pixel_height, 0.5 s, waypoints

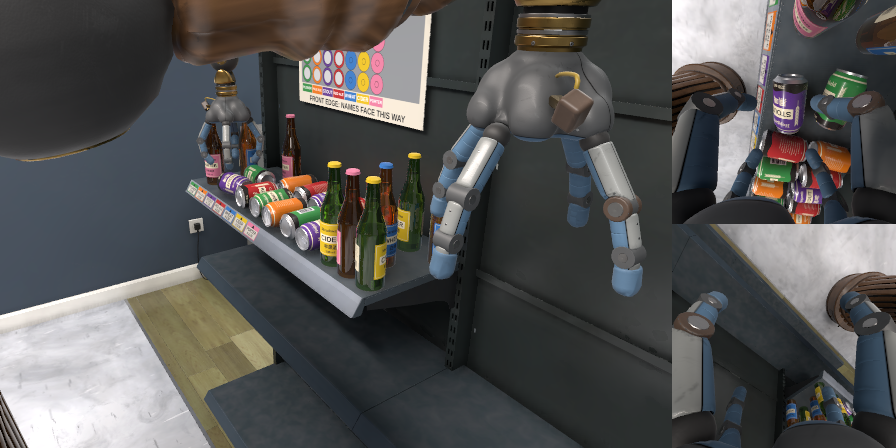R 189 203 468, 0 100 0, -57 0 82, 195, tips 0 -110 179, 109 0 179, 0 109 179, -109 0 179. L -302 381 1431, 2 100 -3, -6 3 100, 107, tips 0 63 179, 64 0 179, 0 -64 179, -64 0 179. Base. Camera 502, 0 38 92, 100 -1 0

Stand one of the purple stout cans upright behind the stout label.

R517233300 L231162101504500503501t500500500i501500500m500499500r499500500 B500500500
